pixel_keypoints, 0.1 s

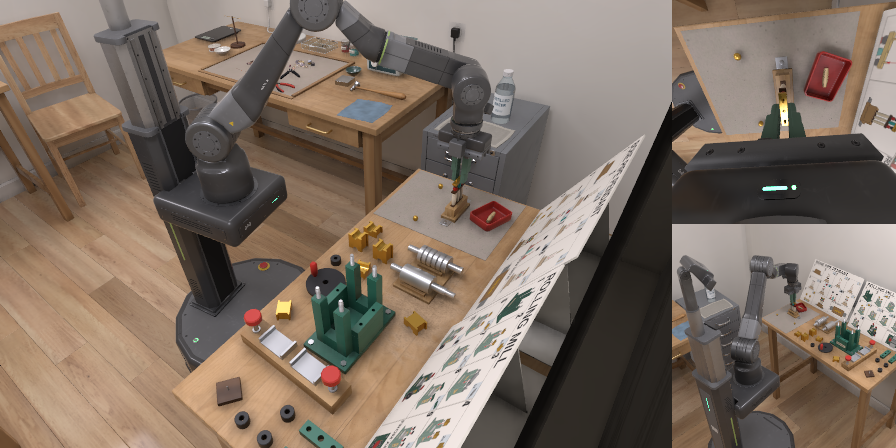R 299 -115 1107, 7 77 64, 78 36 -51, 10. Base. Camera 753, -7 -76 -64

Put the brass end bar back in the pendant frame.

R627362500614424503630431497 B500500500
